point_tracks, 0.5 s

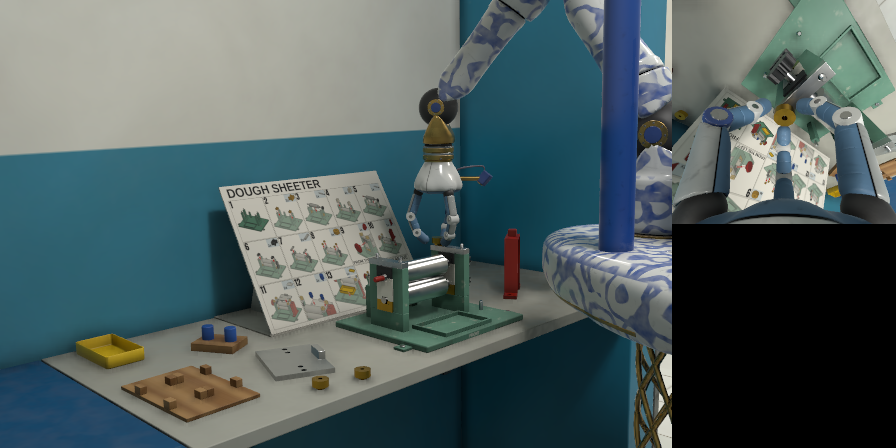R 200 25 1492, 2 99 15, -59 13 -80, 34, tips 0 -25 147, 22 12 146, -21 12 146. Base. Camera 407, -3 -99 -15
0: (437.2, 174.9, 1.474)
1: (443.5, 233.9, 1.514)
2: (430.3, 238.0, 1.471)
3: (0.000, -0.025, 0.147)
4: (0.022, 0.012, 0.146)
5: (-0.021, 0.012, 0.146)
base: (0.000, 0.000, 0.000)

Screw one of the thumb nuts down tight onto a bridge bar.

0: (437.3, 174.9, 1.472)
1: (428.7, 234.2, 1.513)
2: (446.3, 237.9, 1.468)
4: (0.021, 0.012, 0.146)
